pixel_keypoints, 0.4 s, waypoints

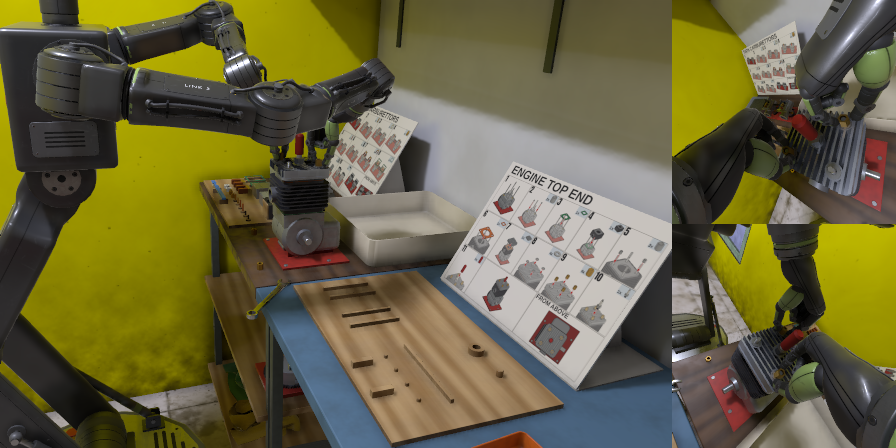R -35 -146 1296, -12 93 35, -78 -31 54, 6, tips 15 32 124, 15 63 125, 6 43 74, -10 40 66, -21 39 60. L -129 -163 1335, 3 92 39, -39 37 -84, 5, tips 15 -32 124, 16 -62 126, 6 -43 73, -10 -40 65, -22 -39 59. Base. Camera 559, 4 -94 -35

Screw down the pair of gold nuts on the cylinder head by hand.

R490323501487404503480401499t500507500i501498500m500500500r500500499l500500500 L440317500442396502445393498t500493499i501508498m500500501r500500501l500500500 B500500500
